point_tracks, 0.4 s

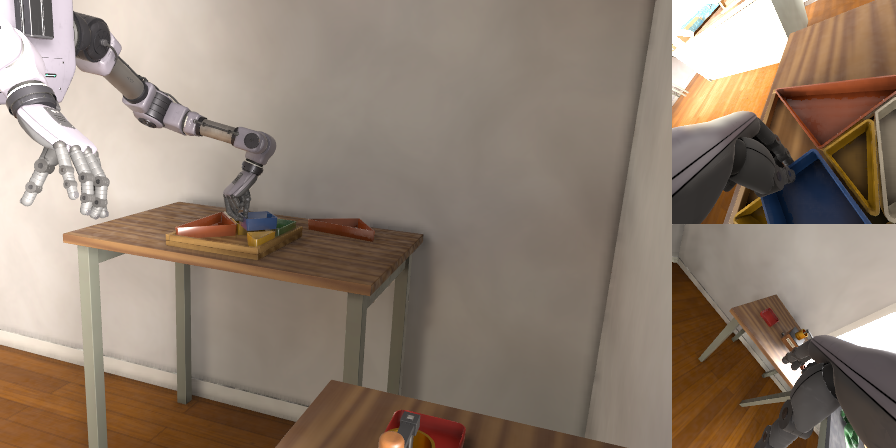R -394 -29 850, -14 99 1, 97 14 -21, 96, tips 15 -12 123, 26 105 124, 5 106 125, -16 106 122, -40 102 103. L -281 -23 1769, 19 93 32, 91 -29 31, 0, tips 15 -39 124, 21 -53 126, 5 -53 124, -12 -43 56, -28 -40 51. Base. Camera 489, 5 -97 -23
0: (73.6, 120.1, 0.849)
1: (27.4, 197.2, 0.862)
2: (97.5, 208.2, 0.838)
3: (0.015, -0.012, 0.123)
4: (0.026, 0.105, 0.124)
5: (0.005, 0.106, 0.125)
6: (-0.016, 0.106, 0.122)
7: (-0.040, 0.102, 0.103)
10: (231.6, 177.1, 1.730)
11: (244.4, 214.3, 1.772)
12: (238.0, 216.2, 1.766)
13: (0.015, -0.039, 0.124)
14: (0.021, -0.053, 0.126)
15: (0.005, -0.053, 0.124)
16: (-0.012, -0.043, 0.056)
17: (-0.028, -0.040, 0.051)
base: (0.000, 0.000, 0.000)

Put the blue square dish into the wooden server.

0: (73.7, 120.1, 0.849)
1: (27.5, 197.2, 0.863)
2: (97.7, 208.2, 0.839)
10: (231.5, 186.3, 1.736)
11: (244.4, 223.1, 1.778)
12: (238.0, 225.0, 1.772)
13: (0.021, -0.076, 0.103)
14: (0.019, -0.030, 0.114)
15: (0.005, -0.039, 0.117)
